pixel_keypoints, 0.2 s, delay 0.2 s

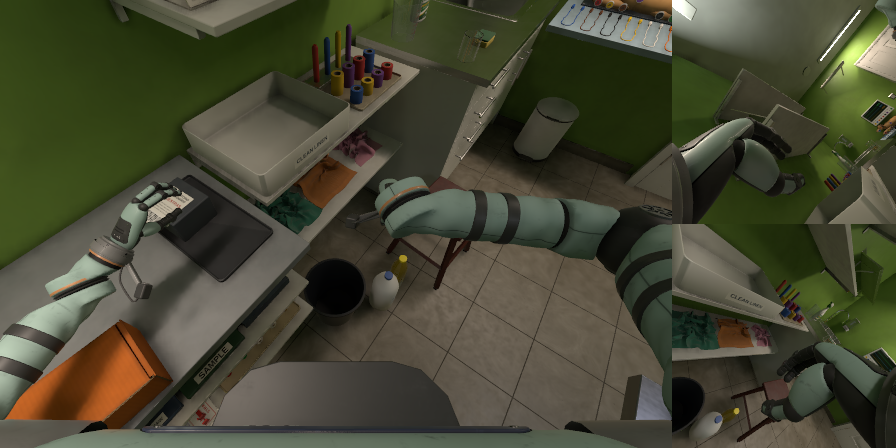R 99 -28 626, 1 46 89, 9 -89 45, 36, tips 13 15 105, 18 63 105, 3 64 105. L -308 -41 574, 47 -43 77, -20 80 57, 30, tips 13 -18 104, 18 -61 105, 4 -61 105. Base. Head 0 54. Camera 1527, 0 -57 -82

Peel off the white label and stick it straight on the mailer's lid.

R555427501546494503546463498t500500500i500500500m500500500 L218535495296507496292479505t500500500i500500500 B500500500
